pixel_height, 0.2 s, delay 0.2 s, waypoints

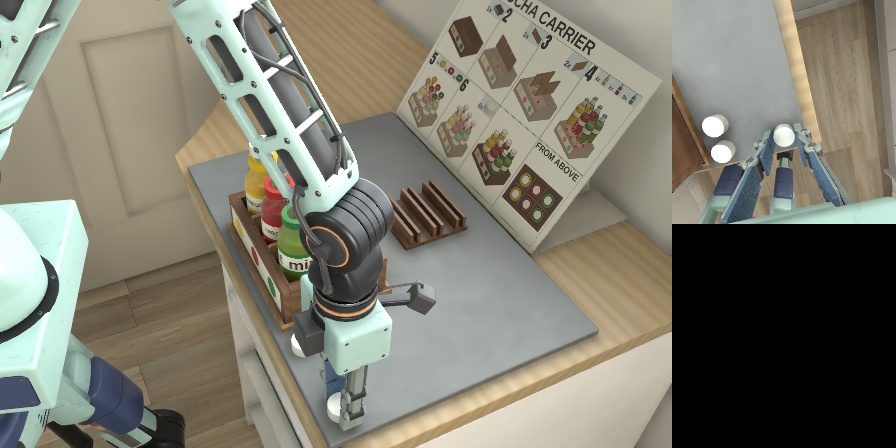R 10 700 452, -1 100 0, 43 0 -90, 33. Base. Camera 738, 0 68 73, 100 0 0

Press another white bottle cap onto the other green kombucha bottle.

R342378078500500498488 B500500500
